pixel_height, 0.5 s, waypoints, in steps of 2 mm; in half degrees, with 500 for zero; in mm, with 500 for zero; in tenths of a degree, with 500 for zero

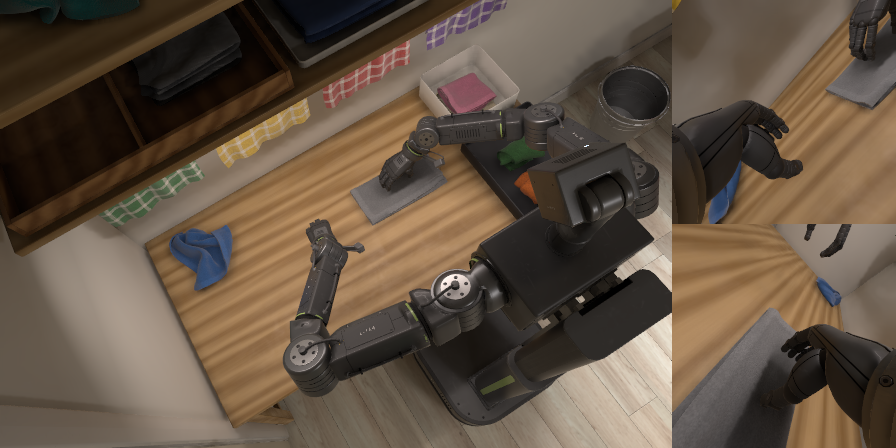R 47 1443 696, 0 100 -1, -88 0 -48, 64, tips 12 1 105, 18 77 106, 3 77 106, -11 78 102, -23 79 90. L -155 1350 490, -2 100 7, 33 7 -94, 41, tips 12 -13 104, 18 -67 105, 3 -67 105, -11 -68 103, -24 -69 92. Base. Camera 2288, -9 93 36, 100 10 0

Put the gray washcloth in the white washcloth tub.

R397184409501497500499t500500500i500500500m500500500r500500500l500500500 L326237469500500500501t500500500i500500500m500500500r500500500
